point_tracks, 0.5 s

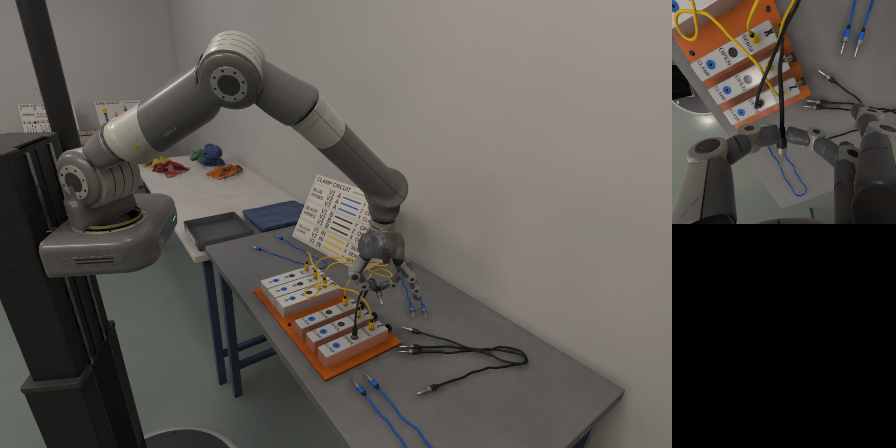R 109 165 984, -1 88 48, 100 -4 8, 5, tips 0 -17 159, 30 96 176, 0 12 161, -30 95 176. Base. Camera 1619, 3 -91 -41
0: (380.1, 247.8, 0.926)
1: (372.4, 287.2, 0.983)
2: (382.1, 286.6, 0.985)
3: (0.000, -0.017, 0.159)
4: (0.030, 0.096, 0.176)
5: (0.000, 0.012, 0.161)
6: (-0.030, 0.095, 0.176)
base: (0.000, 0.000, 0.000)

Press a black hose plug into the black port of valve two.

0: (358.6, 228.0, 1.037)
1: (358.8, 261.9, 1.105)
2: (365.2, 263.2, 1.096)
3: (0.000, 0.000, 0.147)
4: (0.030, 0.095, 0.176)
5: (0.000, -0.013, 0.143)
base: (0.000, 0.000, -0.001)
